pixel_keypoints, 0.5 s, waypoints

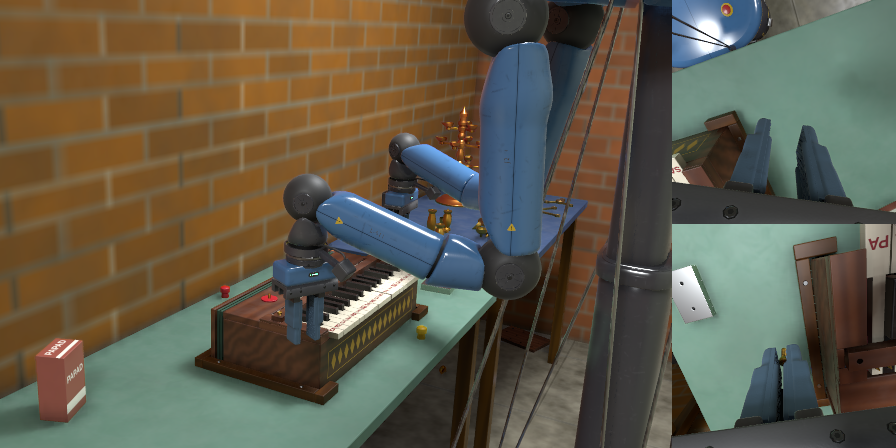R 155 37 1809, -3 96 27, -47 23 -85, 8. L -52 175 1196, -4 96 27, -84 11 -53, 26. Base. Camera 677, 4 -96 -27

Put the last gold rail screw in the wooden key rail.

R546444468544515468542519470 L469555500455664500479656500 B500500500
